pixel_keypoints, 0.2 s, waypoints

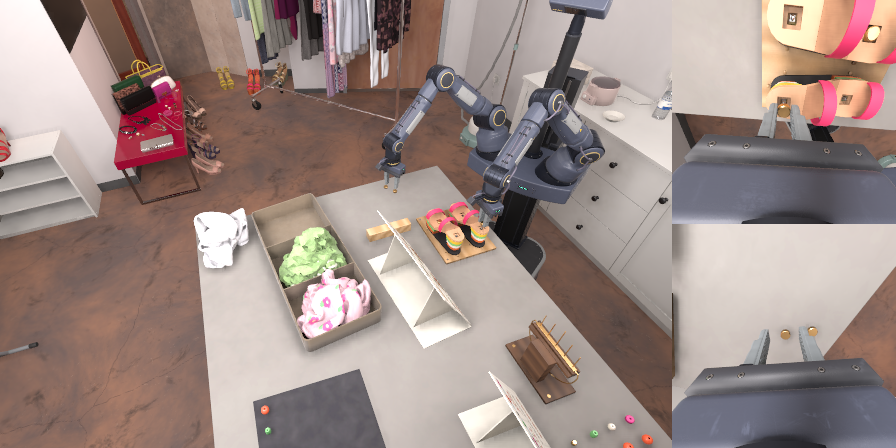R 257 -186 1798, 7 70 71, -73 -45 51, 42. L 571 -10 1509, 7 70 71, -31 -66 68, 18. Base. Camera 1241, -7 -70 -71

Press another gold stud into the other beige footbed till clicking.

R555407500 L652462501644493497646498505 B500500500
